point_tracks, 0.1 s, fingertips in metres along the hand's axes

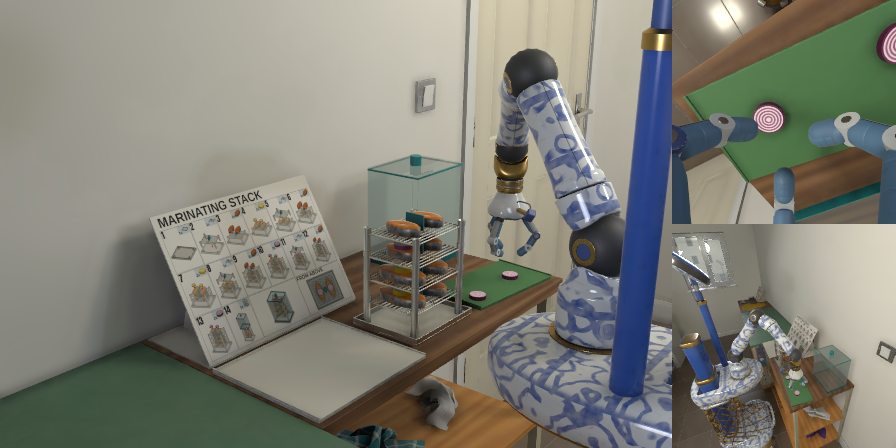R 393 67 1845, 1 96 29, -98 -4 18, 44, tips 0 -32 138, 26 15 132, -25 15 132. Base. Camera 704, -1 -95 -30
0: (507.7, 201.9, 1.810)
1: (519.4, 252.6, 1.840)
2: (490.9, 251.2, 1.851)
3 thumb: (0.000, -0.032, 0.138)
4 index: (0.026, 0.015, 0.132)
5 middle: (-0.025, 0.015, 0.132)
base: (0.000, 0.000, 0.000)

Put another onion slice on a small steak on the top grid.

0: (511.3, 214.9, 1.831)
1: (522.9, 264.7, 1.861)
2: (494.2, 263.2, 1.873)
3 thumb: (0.000, -0.031, 0.133)
5 middle: (-0.027, 0.015, 0.132)
